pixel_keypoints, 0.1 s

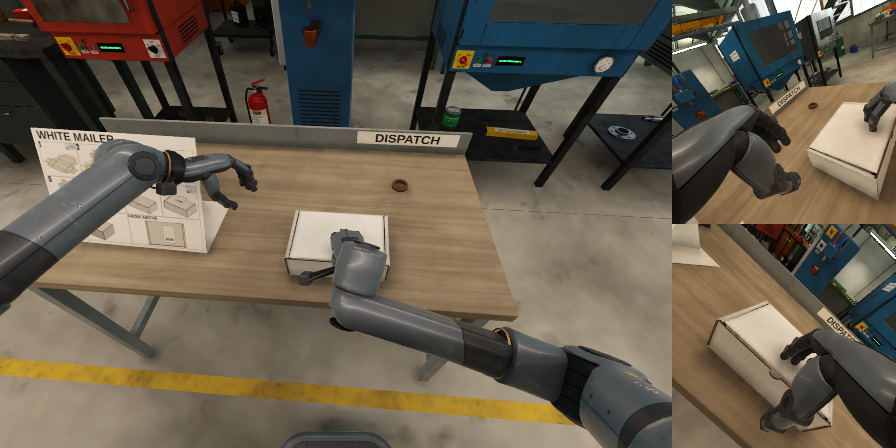R 12 92 672, 0 58 82, -8 -81 58, 82, tips 17 -1 124, 28 95 125, 6 100 124, -17 95 121. L -212 -66 655, 36 58 74, -57 76 -32, 40, tips 17 -19 123, 26 -75 125, 6 -75 125, -15 -75 121. Base. Head 0 50. Camera 1464, 0 -64 -76

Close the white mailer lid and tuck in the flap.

R505520519506591513503542506t500501500i500501500m500474500r500500500 L368394503397467504413441501t500500500i500501500m500500500r500500500 B500500500
